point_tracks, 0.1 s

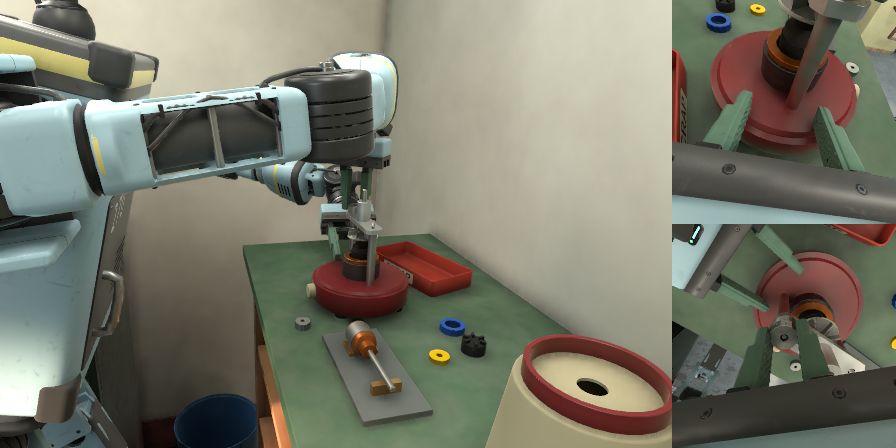R 35 -38 878, -3 95 30, 91 15 -39, 24. L 37 57 933, 14 70 -70, -98 2 -17, 60. Base. Camera 399, 3 -95 -30
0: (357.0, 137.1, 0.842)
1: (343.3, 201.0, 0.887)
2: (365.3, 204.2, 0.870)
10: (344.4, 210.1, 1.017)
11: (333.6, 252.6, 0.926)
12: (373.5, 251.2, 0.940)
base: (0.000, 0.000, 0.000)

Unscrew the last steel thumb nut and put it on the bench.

0: (357.2, 134.2, 0.841)
1: (339.7, 197.9, 0.888)
2: (369.3, 202.1, 0.865)
10: (343.4, 213.3, 1.018)
11: (332.7, 256.9, 0.929)
12: (372.5, 255.1, 0.943)
